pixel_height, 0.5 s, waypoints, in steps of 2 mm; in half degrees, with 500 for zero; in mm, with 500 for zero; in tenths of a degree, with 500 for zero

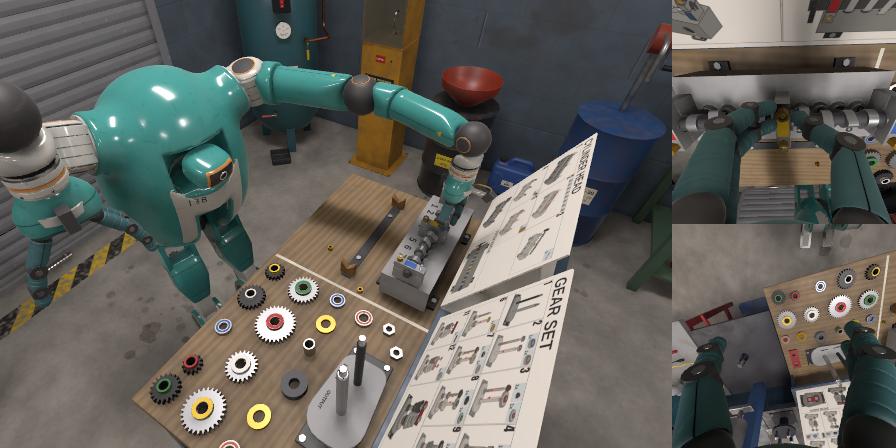R -337 424 348, 0 100 0, 69 0 73, 126, tips 0 -75 146, 12 74 147, -12 74 147. L 280 650 679, -2 100 0, -59 -1 -81, 16, tips 0 18 145, 12 -16 147, -12 -15 146. Base. Camera 1629, 1 70 72, 100 -1 0

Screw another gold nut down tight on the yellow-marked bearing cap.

R097266602500500500500 L447221490502369500501t500500500i500500500m500500500 B500500500
